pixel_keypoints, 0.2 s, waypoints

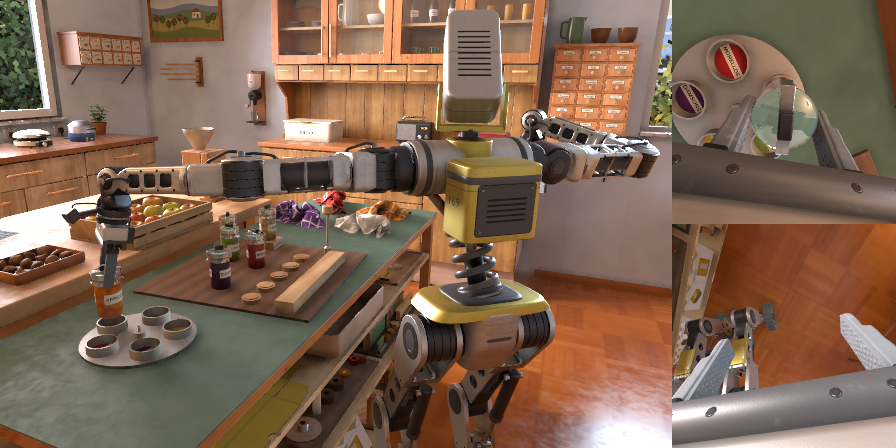R 574 -102 1548, -1 96 28, 96 -7 27, 110. L -498 112 1111, -18 97 17, -51 -24 82, 58. Base. Camera 555, 1 -96 -28

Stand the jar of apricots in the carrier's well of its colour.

R692389500 L278506505270578501275593509 B500500500
